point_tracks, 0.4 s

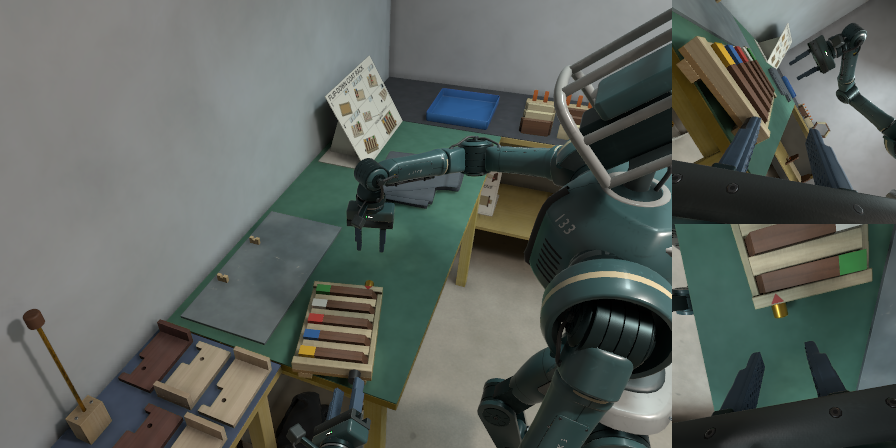R 87 55 1311, 4 80 60, -98 -7 16, 46. L 24 331 1034, 17 -60 78, 65 -53 -55, 51. Base. Camera 989, -3 -80 -60
0: (369.7, 205.5, 1.239)
1: (382.6, 245.7, 1.305)
2: (356.6, 243.6, 1.316)
10: (337.0, 445.7, 0.940)
11: (359.1, 382.9, 1.015)
12: (335.7, 395.5, 1.054)
base: (0.000, 0.000, 0.000)

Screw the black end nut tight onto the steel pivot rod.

done
